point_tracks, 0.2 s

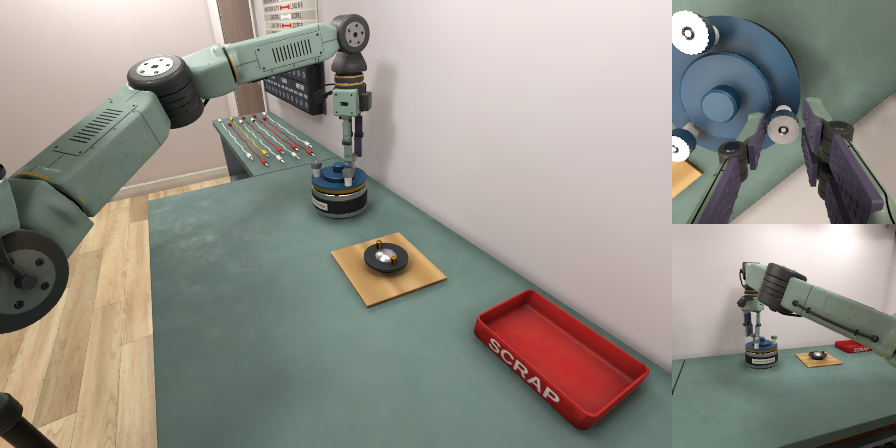R 36 -175 782, 5 84 54, 32 -52 79, 30. Base. Camera 403, -4 -84 -54
0: (348.6, 98.7, 0.718)
1: (346.8, 154.4, 0.763)
2: (352.6, 147.2, 0.802)
base: (0.000, 0.000, 0.000)

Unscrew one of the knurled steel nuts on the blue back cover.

0: (349.4, 98.8, 0.718)
1: (341.7, 154.1, 0.766)
2: (358.3, 147.7, 0.799)
